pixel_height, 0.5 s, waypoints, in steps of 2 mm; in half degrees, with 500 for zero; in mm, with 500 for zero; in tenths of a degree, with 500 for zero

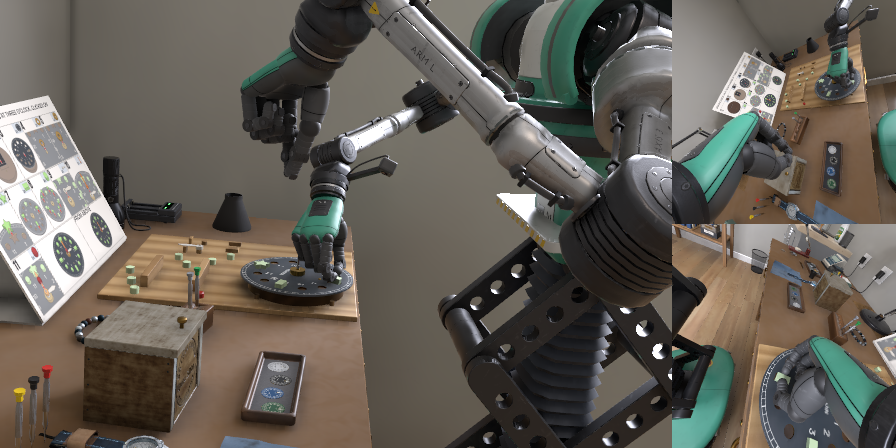R 34 389 1108, 21 97 -7, -34 1 -94, 2, tips 18 34 107, 18 56 108, 7 45 62, -10 43 56, -22 42 50. L -36 145 777, 1 100 0, 59 0 -81, 0, tips 14 -41 123, 18 -52 126, 6 -44 68, -10 -42 60, -21 -40 54. Base. Camera 1206, 2 26 97, 100 -10 0

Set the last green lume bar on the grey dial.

R333280409497499485498t501510494i502491494m500500500r500500500l500500500 L289165531t500498499i500503500m500500499r500500500l500500500
